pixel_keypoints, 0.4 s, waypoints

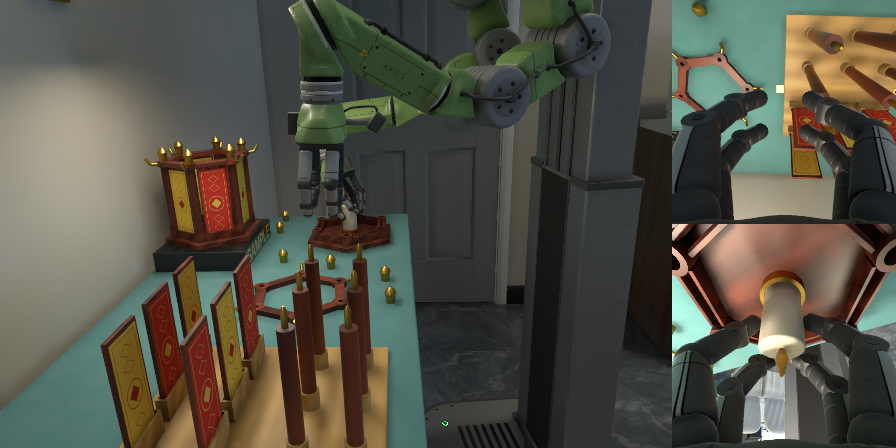R 46 -35 1337, 40 92 2, 59 -27 76, 36, tips 18 -27 146, 18 25 146, -18 6 146, -18 -8 146. L -20 -31 767, 0 95 33, -11 32 -94, 30, tips 18 24 146, 18 -23 147, -18 -23 147, -18 23 147. Base. Camera 455, -6 -95 -31

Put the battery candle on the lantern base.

R498416500508485494524473506t500488500i500511500m500522500r500478500 L494375445483508444489490453t500500500i500500500m500499500r500501500 B501500500
